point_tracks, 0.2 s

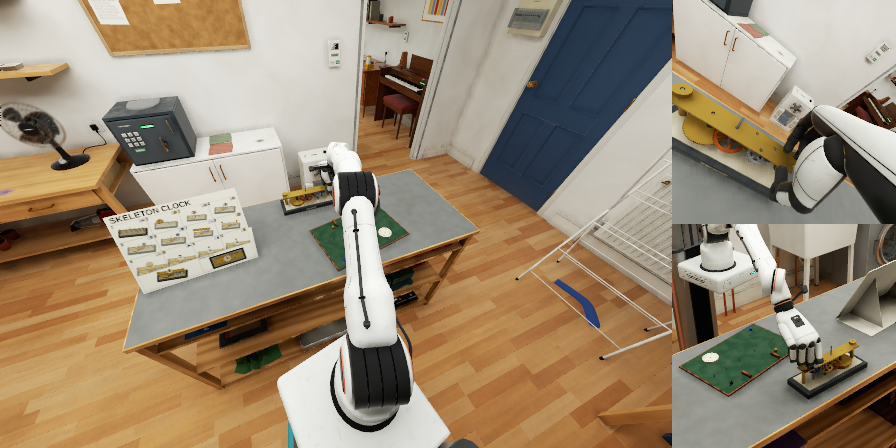R -51 -186 1155, 0 69 72, -31 -69 66, 13, tips 25 42 155, 25 91 156, 9 62 106, -14 57 94, -31 55 85. Camera 783, 0 -70 -72
0: (324.3, 166.6, 1.068)
1: (326.1, 188.8, 1.144)
2: (324.3, 185.1, 1.166)
3: (0.025, 0.042, 0.155)
4: (0.025, 0.091, 0.156)
5: (0.009, 0.062, 0.106)
6: (-0.014, 0.057, 0.094)
7: (-0.031, 0.055, 0.085)

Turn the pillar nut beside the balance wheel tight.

0: (327.4, 166.0, 1.077)
1: (329.0, 188.2, 1.152)
2: (327.2, 184.5, 1.174)
3: (0.024, 0.043, 0.155)
5: (0.009, 0.062, 0.105)
7: (-0.030, 0.055, 0.085)
